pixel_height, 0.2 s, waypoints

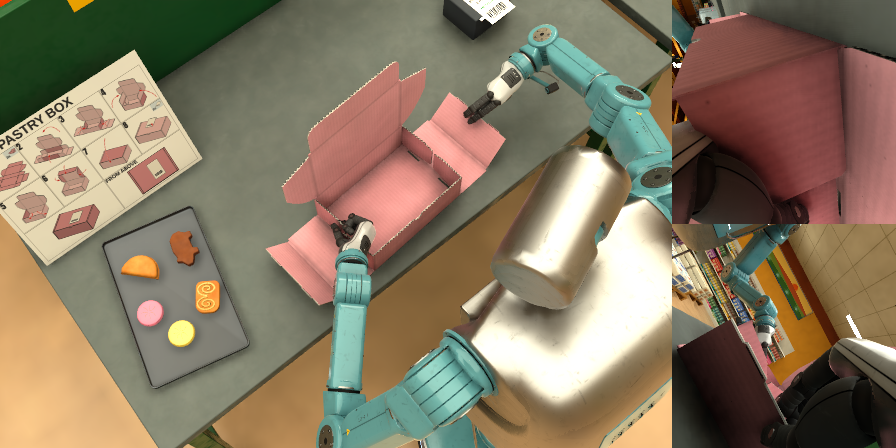R 214 1470 907, -66 70 -26, -41 -62 -67, 0, tips 16 41 123, 20 53 125, 4 51 124. L -88 1482 656, -58 51 64, -74 0 -67, 0, tips 16 -38 124, 17 -49 125, 6 -45 63. Base. Camera 1527, -6 91 40, 100 6 0

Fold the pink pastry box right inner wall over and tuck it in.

R471116057t503528485i499478489m501492496 L339224040501500502500t503471486i506531481m500500500 B500500500
